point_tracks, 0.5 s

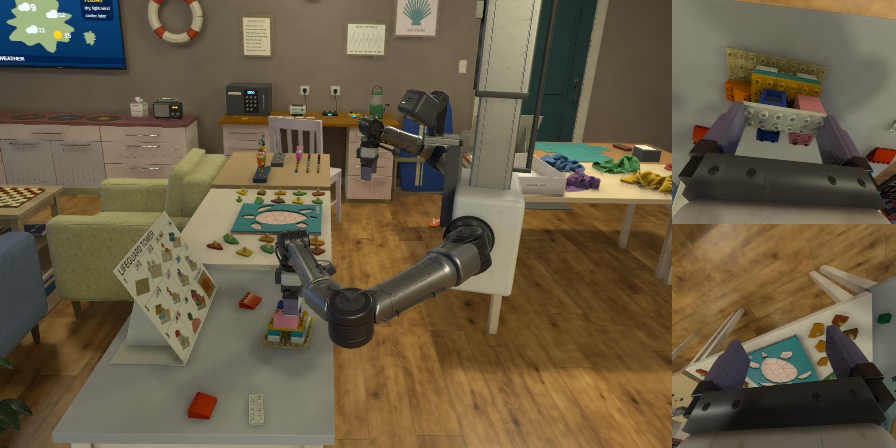R 124 -191 2023, -3 93 36, -25 34 -91, 94. L -115 212 1467, -2 94 35, -8 35 -93, 89. Base. Camera 832, 2 -93 -36
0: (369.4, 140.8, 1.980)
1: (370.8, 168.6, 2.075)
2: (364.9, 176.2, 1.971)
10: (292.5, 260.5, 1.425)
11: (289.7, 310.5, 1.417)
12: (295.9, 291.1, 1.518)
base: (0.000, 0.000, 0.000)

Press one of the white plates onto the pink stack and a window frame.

0: (369.6, 140.5, 1.980)
1: (370.9, 168.3, 2.075)
2: (365.0, 176.0, 1.972)
10: (292.6, 260.5, 1.425)
11: (289.5, 311.0, 1.414)
12: (296.1, 290.7, 1.521)
